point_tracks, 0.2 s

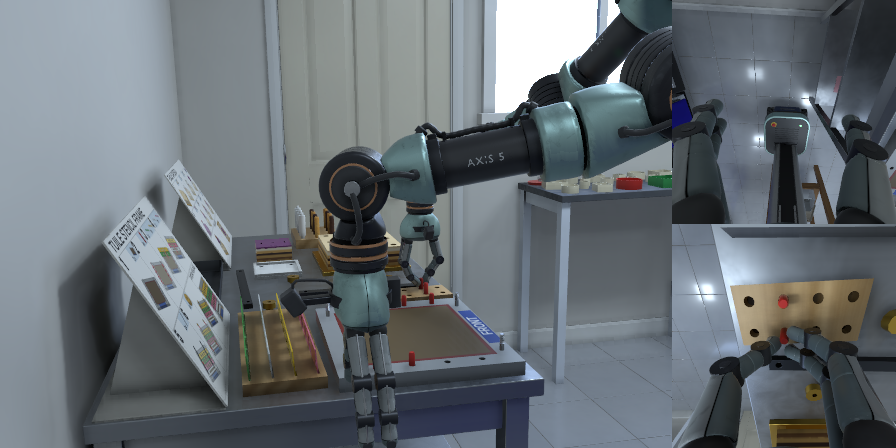R 189 119 1442, 3 98 19, -98 7 -18, 4, tips 0 -12 146, 12 11 147, -12 7 147. L 29 188 694, 4 98 20, -15 -19 97, 126, tips 0 75 145, 12 -74 147, -12 -74 147. Base. Camera 450, -3 -98 -20
0: (419.0, 223.8, 1.419)
1: (424.5, 276.0, 1.444)
2: (414.3, 276.9, 1.440)
3: (0.000, -0.012, 0.146)
4: (0.012, 0.011, 0.147)
5: (-0.012, 0.007, 0.147)
10: (359.0, 290.7, 0.671)
11: (350.8, 370.0, 0.765)
12: (376.6, 431.8, 0.623)
13: (0.000, 0.075, 0.145)
14: (0.012, -0.074, 0.147)
15: (-0.012, -0.074, 0.147)
base: (0.000, 0.000, 0.000)

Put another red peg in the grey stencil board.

0: (418.8, 222.6, 1.419)
1: (423.6, 274.9, 1.444)
2: (415.0, 275.7, 1.441)
3: (0.000, -0.005, 0.143)
4: (0.012, 0.006, 0.145)
5: (-0.012, 0.005, 0.145)
10: (358.8, 290.7, 0.671)
11: (350.7, 369.9, 0.765)
12: (376.4, 431.8, 0.623)
